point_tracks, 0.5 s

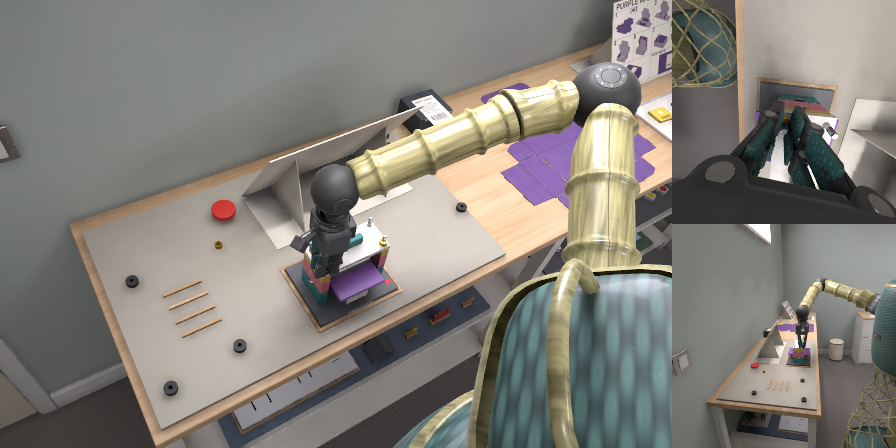R -23 84 1127, -9 62 78, -36 -75 56, 12. Base. Camera 1097, 10 -62 -78
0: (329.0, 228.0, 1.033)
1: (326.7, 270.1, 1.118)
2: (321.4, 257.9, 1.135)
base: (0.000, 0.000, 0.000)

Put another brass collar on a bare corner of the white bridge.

0: (329.2, 228.0, 1.034)
1: (328.2, 273.1, 1.114)
2: (320.3, 255.0, 1.140)
